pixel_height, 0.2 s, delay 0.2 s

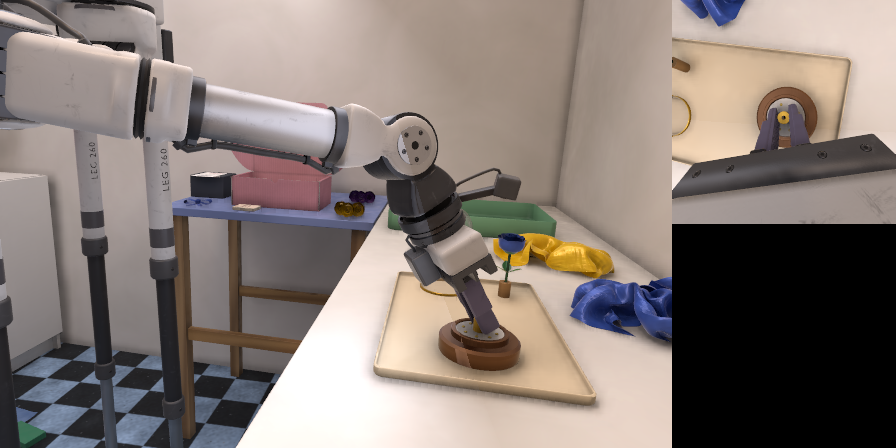R 177 215 506, 51 86 8, 17 0 -99, 14. Camera 263, 1 21 98, 100 -3 0

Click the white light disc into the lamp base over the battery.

R481313050500500501486
